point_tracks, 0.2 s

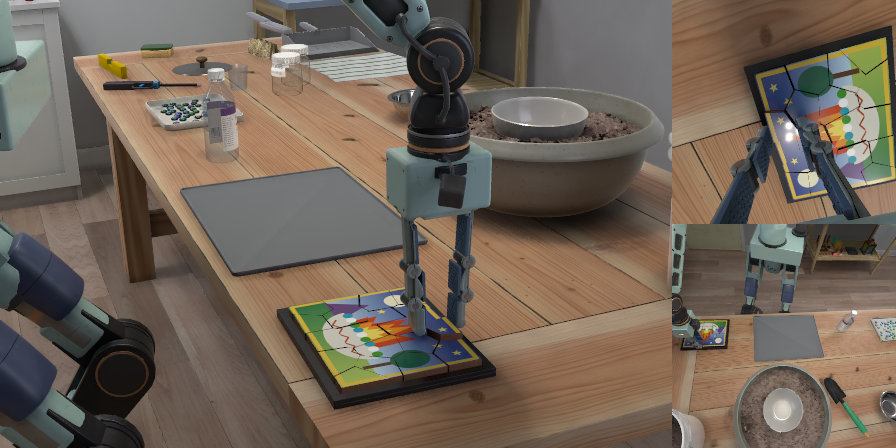R 110 94 1036, 3 93 36, -95 14 -29, 33. Base. Camera 510, -3 -93 -37
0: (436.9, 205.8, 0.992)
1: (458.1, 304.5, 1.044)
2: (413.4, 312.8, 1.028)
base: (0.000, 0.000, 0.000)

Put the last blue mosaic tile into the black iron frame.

0: (436.6, 207.5, 0.993)
1: (454.8, 306.6, 1.043)
2: (416.6, 313.8, 1.030)
